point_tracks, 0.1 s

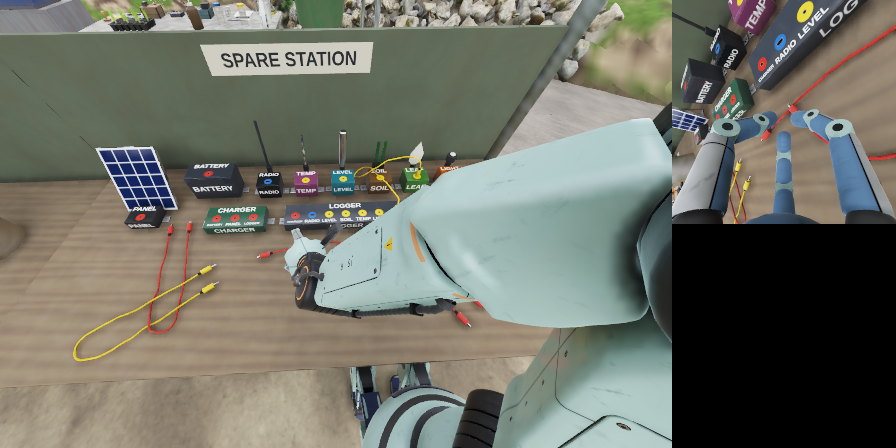R -92 61 576, -30 -14 94, 29 93 23, 20, tips 0 -18 147, 15 9 147, -16 9 147. Base. Head -3 54. Camera 581, 0 -58 -81
0: (308.1, 260.6, 0.463)
1: (296.8, 239.6, 0.571)
2: (301.9, 253.6, 0.581)
3: (0.000, -0.018, 0.147)
4: (0.015, 0.009, 0.147)
5: (-0.016, 0.009, 0.147)
base: (0.000, 0.000, 0.000)
head: (-0.050, 0.949)

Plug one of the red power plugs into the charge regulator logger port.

0: (305.9, 266.9, 0.479)
1: (295.3, 245.2, 0.588)
2: (300.2, 258.9, 0.597)
head: (-0.052, 0.947)
